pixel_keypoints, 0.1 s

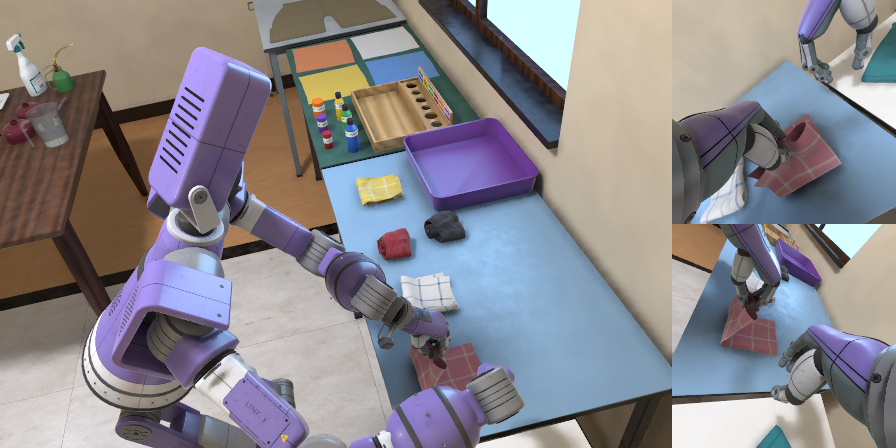R 287 349 1079, 12 77 63, 30 -63 71, 31, tips 15 24 124, 21 70 125, 4 70 125, -13 70 122. L 201 277 1200, 12 74 66, -98 19 -3, 0, tips 15 -46 121, 21 -58 126, 4 -55 124, -13 -51 122. Base. Camera 1876, -13 -74 -66

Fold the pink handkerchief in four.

R651713500646787500649753500t500500500i500499500m500499500r500499500 L604639505595694503604691504t501495499i499511496m500502499r500500500 B500500500
